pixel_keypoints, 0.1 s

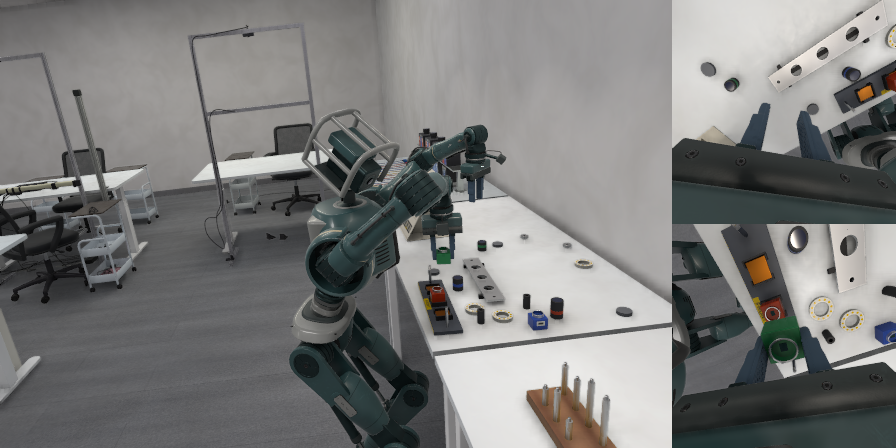R 315 90 1419, 12 94 32, 99 -7 -16, 39. L 472 -92 1629, 10 94 33, -73 29 -62, 35. Base. Camera 747, -11 -94 -32

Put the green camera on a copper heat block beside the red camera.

R599494535592550533609548536 L638406500
